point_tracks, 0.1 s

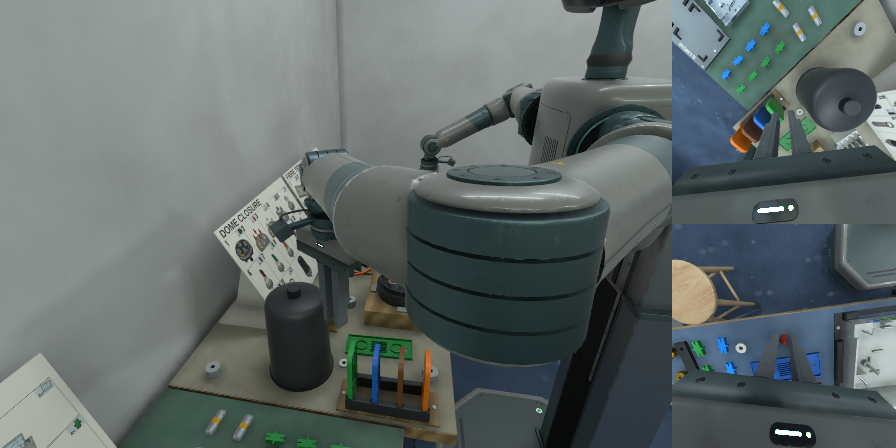R 380 -71 1488, 5 91 41, -48 38 -79, 20. L 0 162 629, 5 91 42, -68 -28 68, 16. Base. Camera 601, -4 -91 -41
0: (427.6, 178.5, 1.438)
1: (427.2, 204.4, 1.503)
2: (424.5, 207.8, 1.472)
10: (331.4, 255.7, 0.579)
11: (327.9, 310.2, 0.641)
12: (342.0, 319.5, 0.616)
base: (0.000, 0.000, 0.000)

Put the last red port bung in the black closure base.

0: (427.5, 178.5, 1.438)
1: (426.4, 205.2, 1.496)
2: (425.0, 206.9, 1.480)
10: (331.4, 255.8, 0.579)
11: (327.9, 310.3, 0.641)
12: (342.0, 319.6, 0.616)
